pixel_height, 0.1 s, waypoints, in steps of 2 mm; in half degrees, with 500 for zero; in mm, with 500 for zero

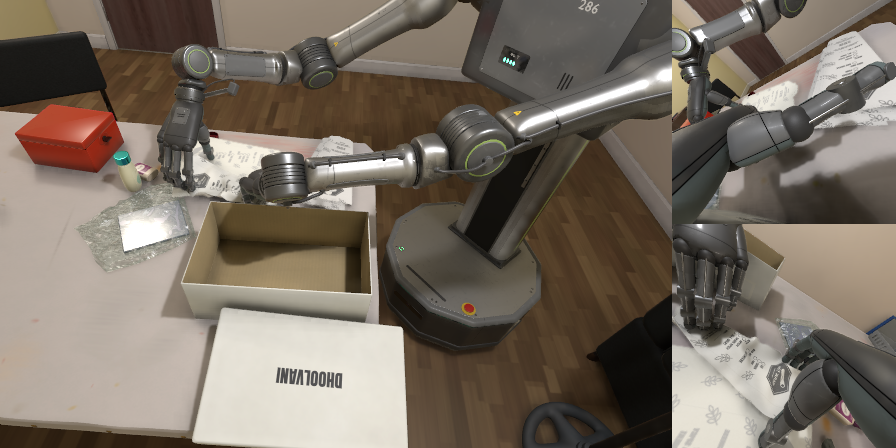R -293 623 721, 4 100 -4, -21 -3 -98, 105, tips 15 -13 147, 25 110 149, 5 110 149, -15 110 145, -33 112 128. L -98 634 599, -6 100 3, 40 5 -91, 83, tips 146 -24 50, 25 -124 148, 5 -125 149, -15 -126 144, -32 -83 130. Camera 1367, 5 74 67, 100 -7 0

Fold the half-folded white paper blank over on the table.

R198170371499500500499t500500500i500500500m500500500r500500500l500500500 L273214365499500499501i500500500m500501501r500501500l502500499
